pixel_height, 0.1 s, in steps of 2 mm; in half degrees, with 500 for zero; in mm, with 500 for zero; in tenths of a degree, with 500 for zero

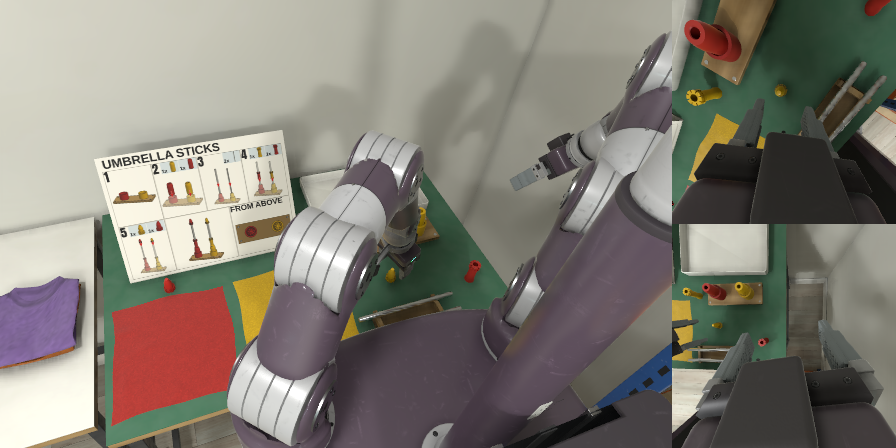R 465 629 742, -24 87 43, 87 0 49, 94. L 179 824 642, 12 96 25, 64 12 -76, 54. Base. Camera 1680, 4 74 68, 100 -5 0

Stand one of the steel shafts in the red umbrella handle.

R534175526 L397272427490515507500 B500500500
